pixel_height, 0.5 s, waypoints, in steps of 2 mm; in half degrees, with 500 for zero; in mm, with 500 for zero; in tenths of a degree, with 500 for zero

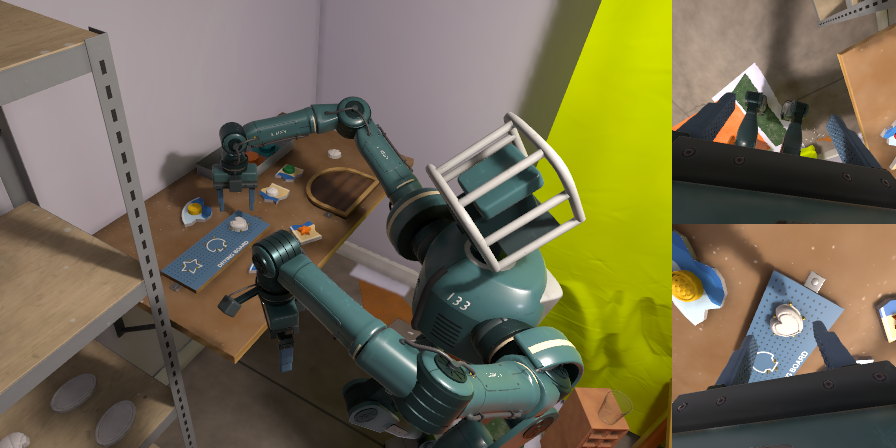R -206 844 1068, -1 100 0, 99 1 17, 67. L -52 744 563, 0 100 0, -31 0 95, 110. Base. Camera 1765, 5 64 77, 100 -7 0

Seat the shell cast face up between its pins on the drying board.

R236205461500500500500 L277337511500500500500 B504488471
